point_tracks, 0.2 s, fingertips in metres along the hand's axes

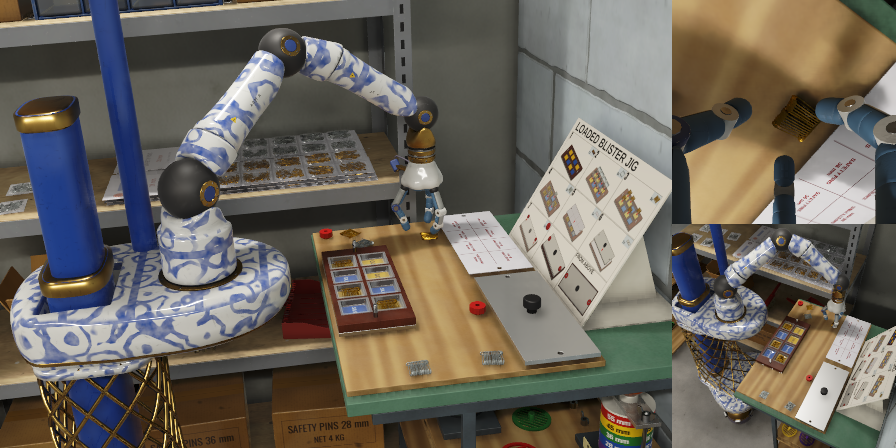R 194 -2 1824, 5 92 38, 99 -9 8, 56, tips 0 -36 147, 31 18 146, -31 18 147. Base. Camera 766, -6 -92 -39
0: (420.9, 171.2, 1.778)
1: (405.0, 223.6, 1.821)
2: (438.3, 220.4, 1.827)
3 thumb: (0.000, -0.036, 0.147)
4 index: (0.031, 0.018, 0.146)
5 middle: (-0.031, 0.018, 0.147)
base: (0.000, 0.000, 0.000)

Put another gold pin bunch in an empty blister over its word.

0: (420.5, 172.7, 1.780)
1: (404.6, 224.9, 1.824)
2: (437.9, 222.1, 1.829)
3 thumb: (0.000, -0.035, 0.147)
4 index: (0.031, 0.018, 0.147)
5 middle: (-0.030, 0.018, 0.147)
